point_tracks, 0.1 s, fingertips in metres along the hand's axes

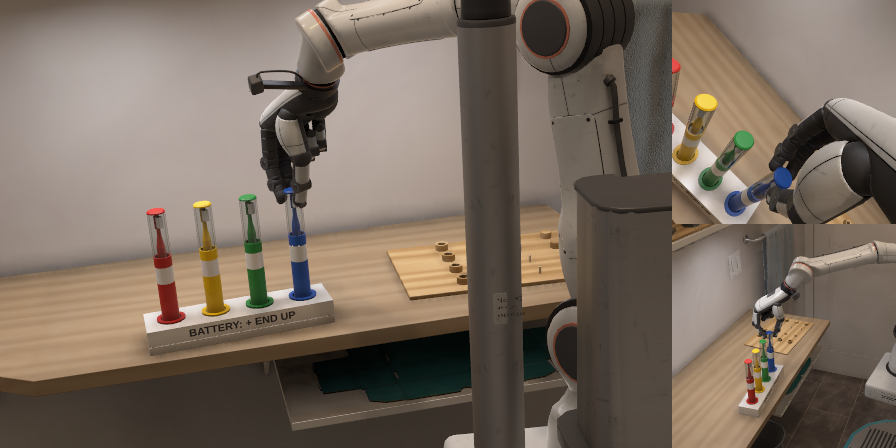R -68 -50 1512, 8 94 32, -46 -25 85, 17, tips 21 46 176, 34 85 177, 9 84 177, -14 60 81, -31 59 73. Camera 639, -8 -95 -31
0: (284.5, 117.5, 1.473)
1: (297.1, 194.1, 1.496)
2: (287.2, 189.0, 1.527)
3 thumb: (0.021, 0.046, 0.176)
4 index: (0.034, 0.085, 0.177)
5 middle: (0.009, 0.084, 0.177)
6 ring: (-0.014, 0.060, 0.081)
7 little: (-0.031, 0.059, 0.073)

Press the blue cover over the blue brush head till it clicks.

0: (286.1, 127.1, 1.477)
1: (297.0, 202.3, 1.504)
2: (291.1, 199.2, 1.523)
3 thumb: (0.025, 0.081, 0.162)
4 index: (0.030, 0.067, 0.172)
5 middle: (0.008, 0.068, 0.170)
6 ring: (-0.014, 0.061, 0.080)
